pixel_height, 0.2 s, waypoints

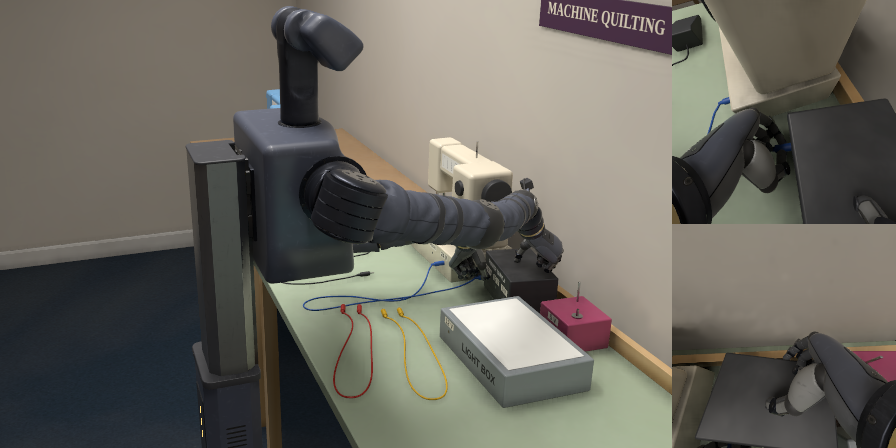R 484 790 1760, -17 86 48, 97 24 -9, 44, tips 15 4 124, 14 82 125, 6 44 74, -10 40 66, -21 39 60. L 373 863 1813, 49 86 -15, 32 -34 -88, 0, tips 13 -37 105, 19 -57 108, 7 -45 63, -10 -44 56, -22 -42 51. Base. Camera 894, 0 36 93, 100 1 0

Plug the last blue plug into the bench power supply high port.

R533261106500500500499t500500500i501498500m500500500r500500500l501500500 L483280030500500500501t505488493i502513492m500499498r500499498l500499499 B500500500
